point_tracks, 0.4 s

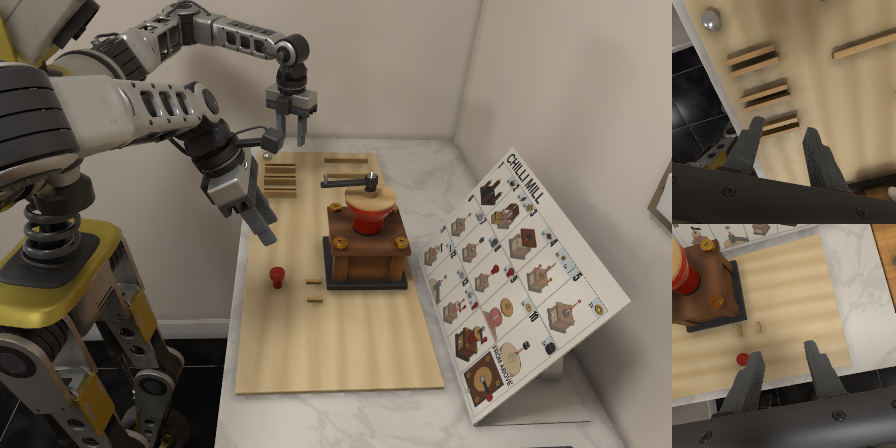R -103 4 783, 41 72 56, 8 59 -80, 42. L -107 -206 1240, -5 81 58, 90 30 -33, 42. Camera 706, 6 -81 -58
0: (224.7, 163.8, 0.715)
1: (267.4, 213.9, 0.808)
2: (266.2, 238.1, 0.758)
10: (290.7, 89.0, 1.170)
11: (301.7, 140.2, 1.230)
12: (279.4, 134.0, 1.250)

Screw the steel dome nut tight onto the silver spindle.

0: (224.6, 163.7, 0.716)
1: (267.3, 213.8, 0.808)
2: (266.1, 238.1, 0.758)
10: (272.4, 89.6, 1.265)
11: (285.1, 134.4, 1.338)
12: (261.0, 134.1, 1.332)
